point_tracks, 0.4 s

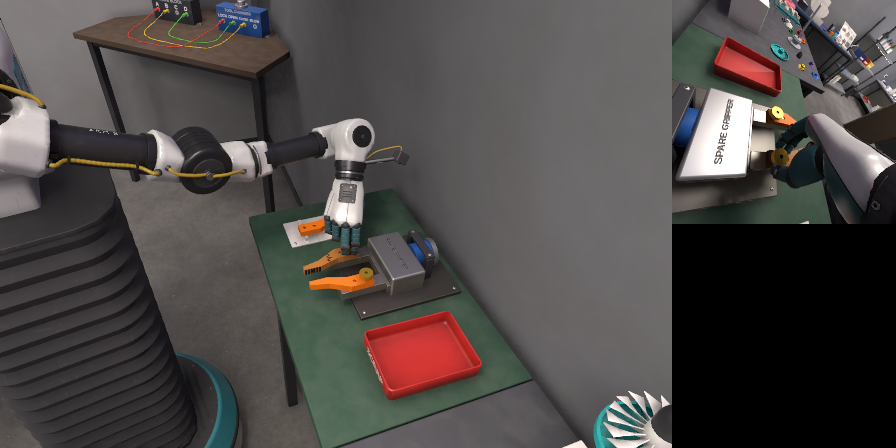R 33 41 992, -2 76 65, -13 64 -76, 23, tips 16 28 125, 24 65 126, 6 65 126, -10 40 66, -22 39 59. Base. Camera 751, 1 -76 -65
0: (352.5, 197.1, 0.914)
1: (351.3, 235.5, 1.008)
2: (349.2, 248.9, 0.976)
3: (0.016, 0.028, 0.125)
4: (0.024, 0.065, 0.126)
5: (0.006, 0.065, 0.126)
6: (-0.010, 0.040, 0.066)
7: (-0.022, 0.039, 0.059)
base: (0.000, 0.000, 0.000)

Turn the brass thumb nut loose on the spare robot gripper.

0: (353.1, 197.5, 0.915)
1: (348.9, 238.5, 1.002)
2: (352.2, 246.4, 0.983)
3: (0.017, 0.047, 0.119)
4: (0.023, 0.058, 0.123)
5: (0.006, 0.057, 0.122)
6: (-0.010, 0.040, 0.063)
7: (-0.021, 0.039, 0.056)
